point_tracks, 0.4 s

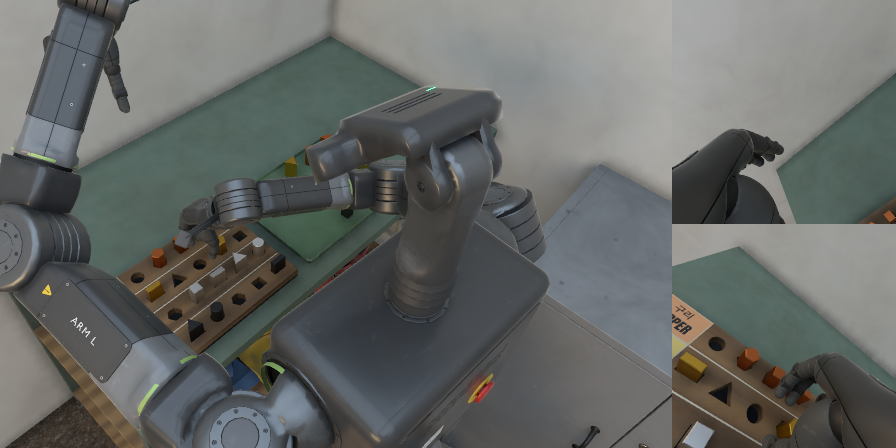R -260 43 1131, -7 65 76, -73 -55 41, 38, tips 15 20 124, 24 73 126, 6 73 126, -10 41 64, -21 39 57. L -348 -207 862, -7 65 75, 69 58 -44, 96, tips 15 12 123, 21 -106 124, 4 -106 125, -13 -107 122, -28 -104 102. Base. Camera 992, 7 -65 -75
0: (195.2, 203.2, 1.041)
1: (211.9, 253.2, 1.119)
2: (193.0, 236.4, 1.143)
3: (0.015, 0.020, 0.124)
4: (0.024, 0.073, 0.126)
5: (0.006, 0.073, 0.126)
6: (-0.010, 0.041, 0.064)
7: (-0.021, 0.039, 0.057)
10: (80.3, 9.5, 0.772)
11: (122.3, 103.3, 0.837)
12: (82.5, 66.6, 0.888)
13: (0.015, 0.012, 0.123)
14: (0.021, -0.106, 0.124)
15: (0.004, -0.106, 0.125)
16: (-0.013, -0.107, 0.122)
17: (-0.028, -0.104, 0.102)
base: (0.000, 0.000, 0.000)

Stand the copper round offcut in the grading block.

0: (216.1, 164.9, 1.108)
1: (230.6, 214.7, 1.187)
2: (212.2, 199.6, 1.211)
3: (0.015, 0.021, 0.125)
4: (0.024, 0.073, 0.125)
6: (-0.010, 0.041, 0.066)
7: (-0.022, 0.039, 0.059)
10: (80.9, 9.3, 0.772)
11: (122.7, 103.1, 0.837)
12: (82.9, 66.5, 0.888)
